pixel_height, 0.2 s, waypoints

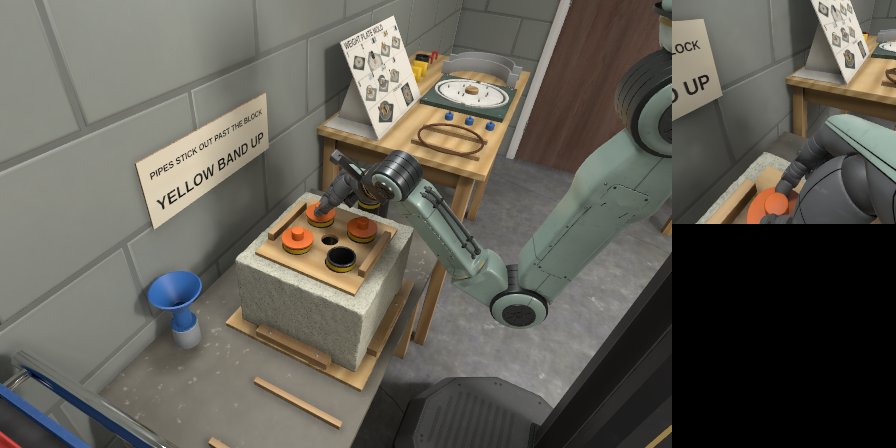R 4 555 765, -58 80 10, 21 3 98, 12, tips 23 34 149, 22 75 150, 8 54 76, -14 52 67. Base. Camera 800, 3 62 78, 100 -6 0

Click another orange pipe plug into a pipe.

R323204246500500500499t501500499i500500499m500499501r500500500 B500500500
